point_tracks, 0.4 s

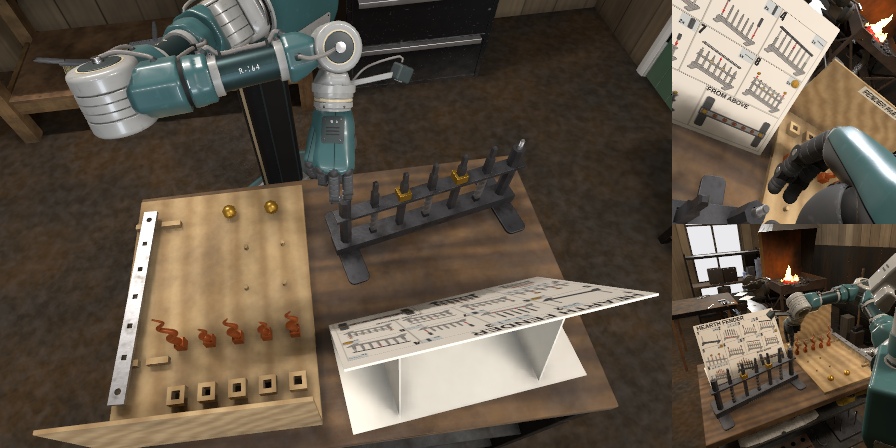R 10 -64 762, 2 54 84, -6 84 -54, 20, tips 13 28 124, 24 63 125, 6 64 126, -10 43 56, -22 42 51. Base. Camera 823, -4 -53 -85
0: (340.1, 135.7, 0.661)
1: (341.8, 176.1, 0.773)
2: (340.5, 195.0, 0.751)
3: (0.013, 0.028, 0.124)
4: (0.024, 0.063, 0.125)
5: (0.006, 0.064, 0.126)
6: (-0.010, 0.043, 0.056)
7: (-0.022, 0.042, 0.051)
base: (0.000, 0.000, 0.000)

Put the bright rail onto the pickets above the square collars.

0: (288.5, 143.2, 0.657)
1: (294.8, 180.0, 0.772)
2: (298.6, 204.9, 0.743)
3: (0.014, 0.023, 0.124)
4: (0.024, 0.070, 0.125)
5: (0.007, 0.071, 0.126)
6: (-0.010, 0.040, 0.061)
7: (-0.021, 0.040, 0.056)
